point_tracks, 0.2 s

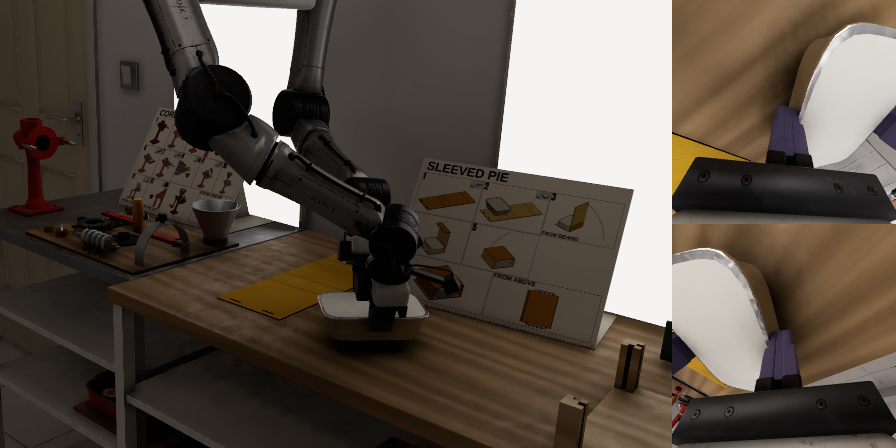R 72 161 1211, -9 84 54, 12 55 -83, 0. L 51 124 1344, -1 100 -4, 15 -3 -99, 0. Base. Camera 536, 5 -96 -27
0: (388.9, 262.2, 1.146)
1: (378.3, 317.7, 1.219)
2: (380.3, 325.7, 1.202)
10: (363.9, 225.2, 1.348)
11: (364.4, 291.8, 1.334)
12: (362.3, 291.2, 1.353)
base: (0.000, 0.000, 0.000)

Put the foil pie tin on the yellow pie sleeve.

0: (386.4, 256.6, 1.144)
1: (378.8, 312.1, 1.218)
2: (379.6, 320.2, 1.202)
10: (373.9, 220.1, 1.345)
11: (372.0, 286.8, 1.329)
12: (370.8, 286.3, 1.349)
